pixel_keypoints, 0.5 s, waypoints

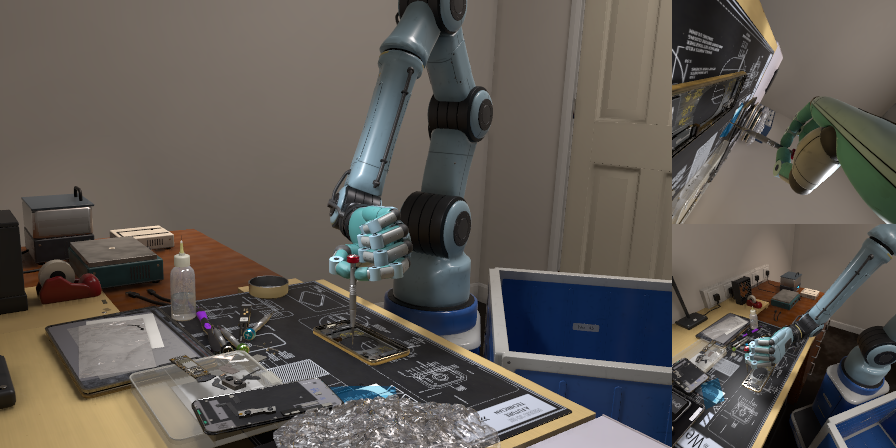R 20 66 854, -52 27 -81, 85 7 -52, 0, tips 21 45 127, 23 65 129, 8 53 75, -12 51 66, -26 49 60. Camera 361, 2 -98 -21

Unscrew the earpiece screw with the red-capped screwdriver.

R567540460491566517497571508t500504498i501496498m500499501r500500500l501499501
